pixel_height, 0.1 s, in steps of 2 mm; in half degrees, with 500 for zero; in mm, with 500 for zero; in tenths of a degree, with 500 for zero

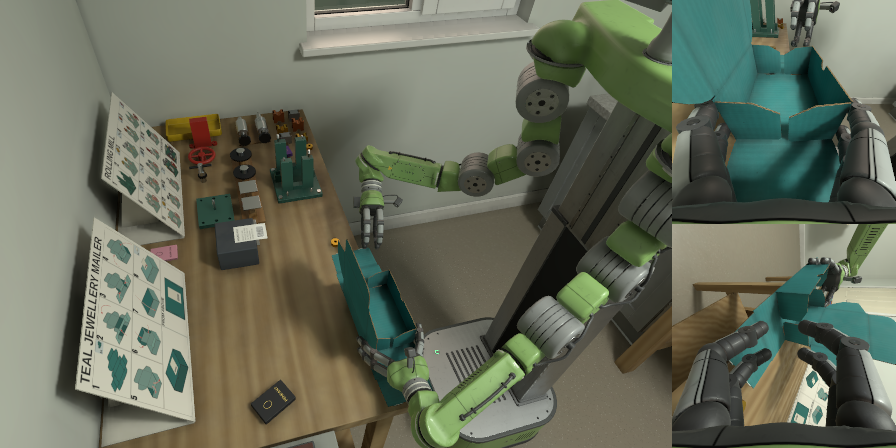R 138 966 852, 0 45 -89, 1 -89 -45, 32, tips 18 -25 146, 18 24 146, -18 24 146, -18 -24 146. L 171 998 563, -24 29 93, 97 0 26, 126, tips 19 75 147, 18 -76 146, -18 -74 147, -18 74 147. Base. Camera 1893, 3 72 69, 100 -4 0

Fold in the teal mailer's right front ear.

R371238446494505500502t500500500i500501500m500501500r500499500 L390338448500500500480t500483504i500524506m500524505r500477505 B500500500
